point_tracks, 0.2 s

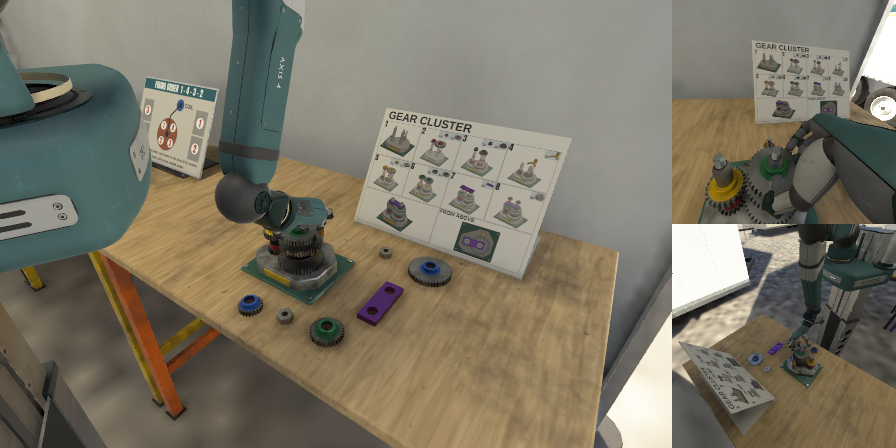R -71 10 753, -20 42 89, 93 -21 31, 26, tips 16 18 107, 16 75 108, 6 43 74. Base. Camera 529, -2 -85 -53
0: (307.5, 200.0, 0.646)
1: (288.1, 230.8, 0.746)
2: (310.3, 225.8, 0.760)
3: (0.016, 0.018, 0.107)
4: (0.016, 0.075, 0.108)
5: (0.006, 0.043, 0.074)
base: (0.000, 0.000, 0.000)

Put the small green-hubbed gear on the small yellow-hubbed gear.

0: (311.0, 210.9, 0.614)
1: (292.6, 240.5, 0.716)
2: (316.5, 236.0, 0.728)
4: (0.016, 0.076, 0.108)
